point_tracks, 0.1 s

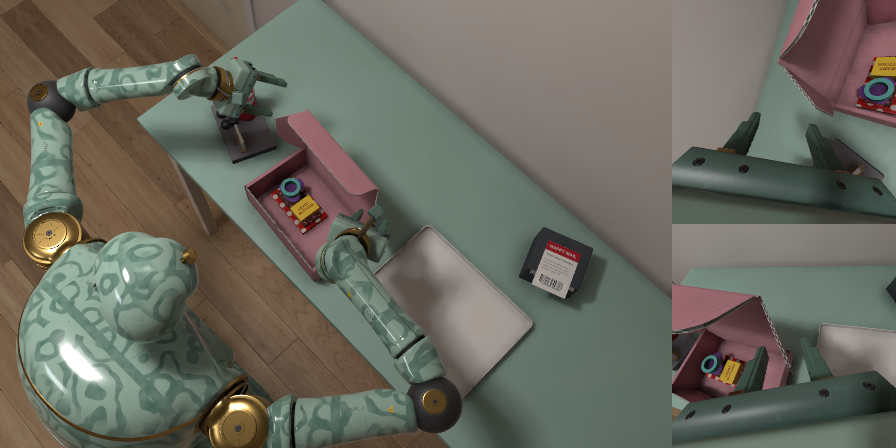R 74 -7 1348, 31 -36 88, 90 40 -16, 46. L -136 -275 1415, 75 6 66, -46 76 46, 64. Base. Camera 1439, 1 -38 -93
0: (354.2, 241.7, 1.242)
1: (356.1, 213.4, 1.353)
2: (385.1, 226.0, 1.343)
10: (224.6, 85.4, 1.336)
11: (264.4, 112.6, 1.434)
12: (280.6, 79.7, 1.395)
base: (0.000, 0.000, 0.000)

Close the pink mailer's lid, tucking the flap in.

0: (354.6, 241.6, 1.241)
1: (356.2, 213.6, 1.353)
2: (385.3, 226.0, 1.342)
10: (232.3, 80.2, 1.333)
11: (270.6, 106.3, 1.434)
12: (289.3, 76.6, 1.388)
